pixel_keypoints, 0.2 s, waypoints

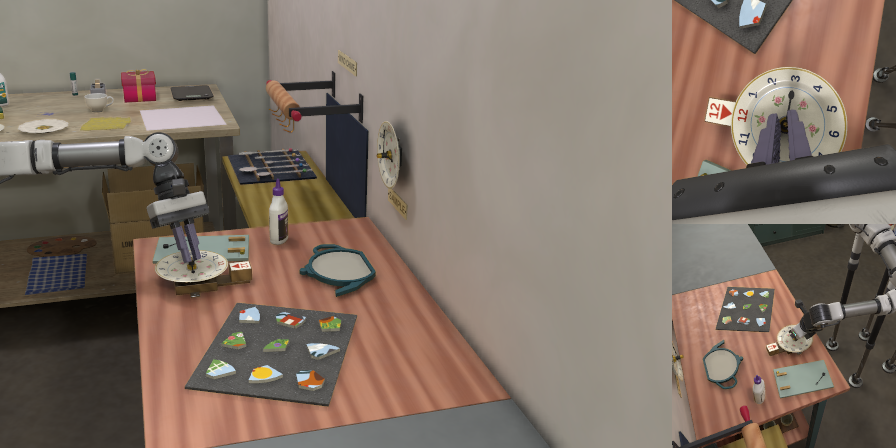R -294 64 1556, 28 96 -2, -80 23 -55, 11. Base. Camera 744, 1 -92 -39

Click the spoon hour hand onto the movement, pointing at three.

R339460500361543499350547501 B500500500
